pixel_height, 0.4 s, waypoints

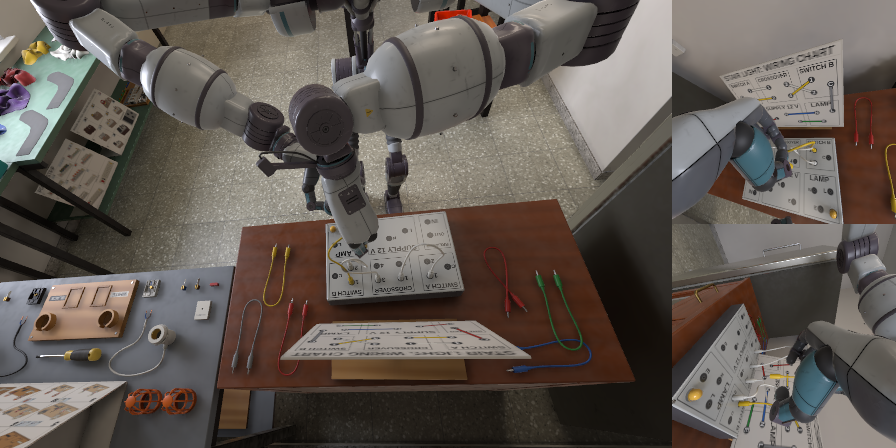R -93 602 385, 16 62 -77, 97 -24 1, 28, tips 24 25 133, 25 91 134, 9 54 93. L -61 545 284, -13 97 22, -50 -25 83, 0, tips 24 -49 134, 28 -65 136, 9 -56 79. Base. Camera 799, -14 86 49, 99 16 0

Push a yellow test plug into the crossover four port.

R336207196500500500501t500500501i500500500m500500500 L348233254500499499501t502482490i503515490m500500500 B500500500
